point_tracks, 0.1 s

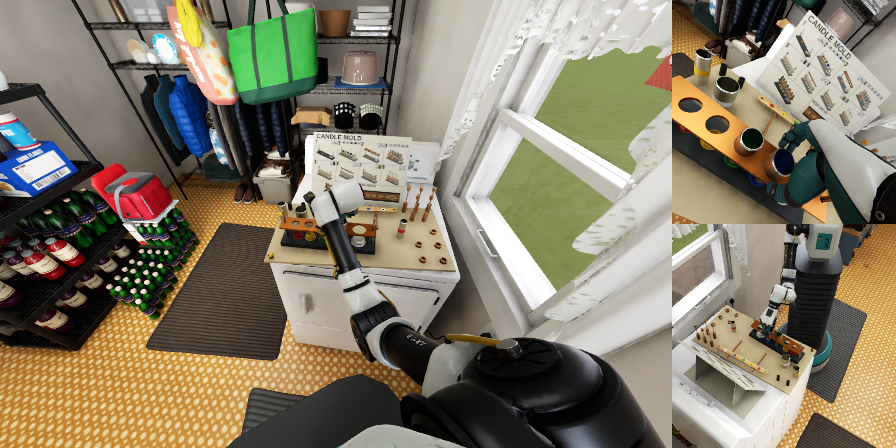R 19 -3 765, -2 72 70, 7 -70 72, 52, tips 15 13 124, 24 80 125, 6 81 125, -10 41 62, -22 39 56. Base. Head -26 43. Camera 1558, 0 -73 -69
0: (341.8, 193.7, 0.681)
1: (339.9, 229.6, 0.739)
2: (341.0, 215.0, 0.791)
3: (0.015, 0.013, 0.124)
4: (0.024, 0.080, 0.125)
5: (0.006, 0.081, 0.125)
6: (-0.010, 0.041, 0.062)
7: (-0.022, 0.039, 0.056)
base: (0.000, 0.000, 0.000)
head: (-0.451, 0.752)

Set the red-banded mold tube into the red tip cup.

0: (341.8, 192.3, 0.678)
1: (339.9, 228.5, 0.736)
2: (341.0, 213.8, 0.788)
5: (0.007, 0.080, 0.125)
6: (-0.010, 0.040, 0.065)
7: (-0.022, 0.040, 0.058)
